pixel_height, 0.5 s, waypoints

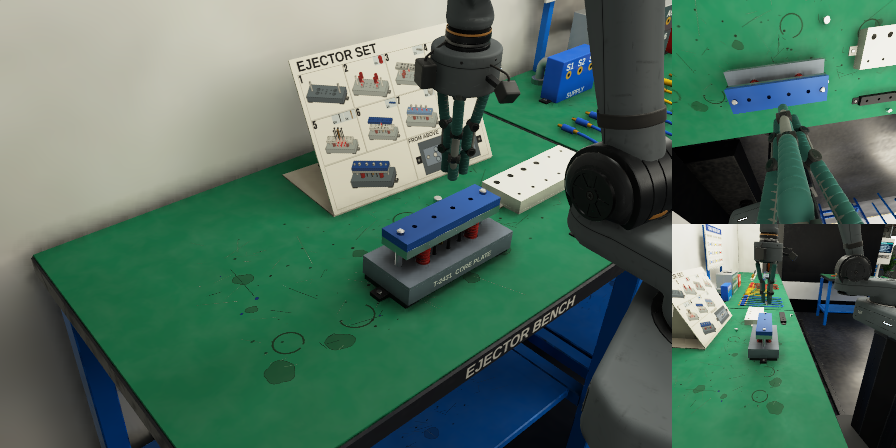R 187 527 939, 1 100 1, 26 -1 97, 15. Base. Camera 722, 0 56 83, 100 0 0

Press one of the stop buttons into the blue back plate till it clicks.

R416202151499511501492 B500500500
